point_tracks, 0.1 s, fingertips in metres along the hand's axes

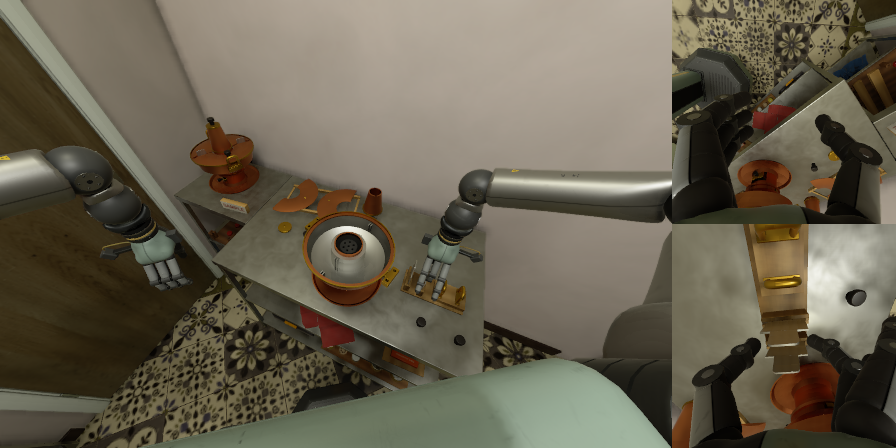R 296 139 702, -3 70 71, -43 64 -64, 54, tips 0 -37 145, 23 102 129, 0 35 147, -23 98 133. L -412 116 591, 0 66 75, -32 -71 62, 74, tips 0 47 145, 23 -44 146, 0 -45 147, -23 -45 147. Base. Head -10 48. Camera 730, 0 -66 -75
0: (443.9, 243.1, 0.616)
1: (431.4, 258.8, 0.725)
2: (427.7, 276.8, 0.678)
3 thumb: (0.000, -0.037, 0.145)
4 index: (0.023, 0.102, 0.129)
5 middle: (0.000, 0.035, 0.147)
6 ring: (-0.023, 0.098, 0.133)
10: (150.9, 239.4, 0.501)
11: (180.9, 252.7, 0.621)
12: (177.0, 282.5, 0.562)
13 thumb: (0.000, 0.047, 0.145)
14 index: (0.023, -0.044, 0.146)
15 middle: (0.000, -0.045, 0.147)
16 ring: (-0.023, -0.045, 0.147)
base: (0.000, 0.000, 0.000)
head: (-0.172, 0.845)

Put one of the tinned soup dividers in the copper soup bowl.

0: (443.6, 244.2, 0.619)
1: (431.1, 259.6, 0.728)
2: (427.5, 277.7, 0.681)
3 thumb: (0.000, -0.037, 0.144)
4 index: (0.023, 0.103, 0.129)
5 middle: (0.000, 0.035, 0.146)
6 ring: (-0.023, 0.103, 0.129)
10: (150.7, 239.5, 0.501)
11: (180.9, 252.6, 0.621)
12: (176.9, 282.6, 0.562)
